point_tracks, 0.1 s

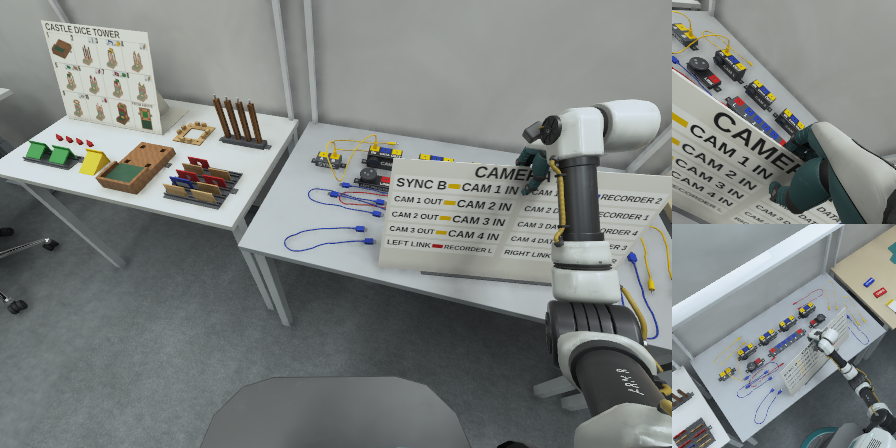R 418 -91 657, 0 68 73, 11 -73 67, 27, tips 15 25 124, 21 67 125, 4 67 125, -13 68 122, -28 72 110. Base. Head -1 51. Camera 1509, 0 -62 -78
0: (551.4, 134.0, 0.569)
1: (525.6, 189.2, 0.641)
2: (518.9, 175.8, 0.673)
3: (0.015, 0.025, 0.124)
4: (0.021, 0.067, 0.125)
5: (0.004, 0.067, 0.125)
6: (-0.013, 0.068, 0.122)
7: (-0.028, 0.072, 0.110)
base: (0.000, 0.000, 0.000)
head: (-0.010, 0.893)

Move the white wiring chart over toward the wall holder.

0: (551.5, 134.0, 0.569)
1: (524.9, 187.8, 0.644)
2: (519.6, 177.2, 0.669)
3: (0.015, 0.029, 0.124)
4: (0.021, 0.062, 0.125)
5: (0.004, 0.061, 0.125)
6: (-0.012, 0.062, 0.122)
7: (-0.028, 0.067, 0.109)
